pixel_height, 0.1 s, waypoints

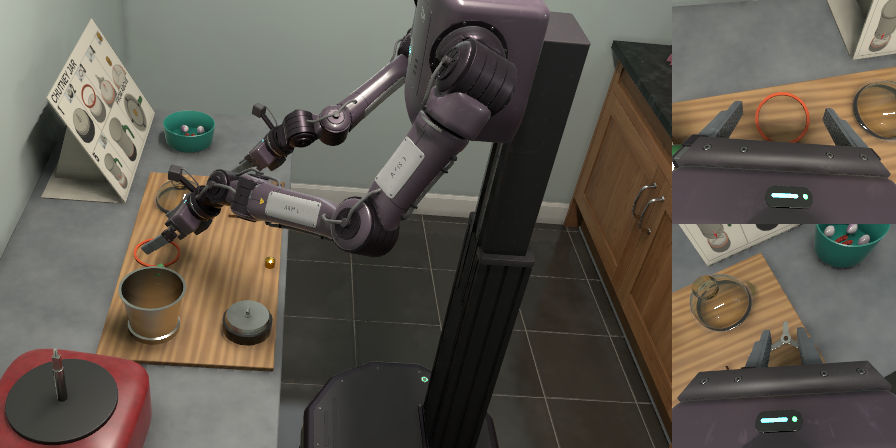R -118 1073 1622, -64 73 26, 38 0 93, 34. L -260 1072 1355, -67 72 18, 26 0 97, 110. Base. Camera 1148, 6 60 80, 99 -10 0

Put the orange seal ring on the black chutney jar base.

R240167075 L160230075 B500500500
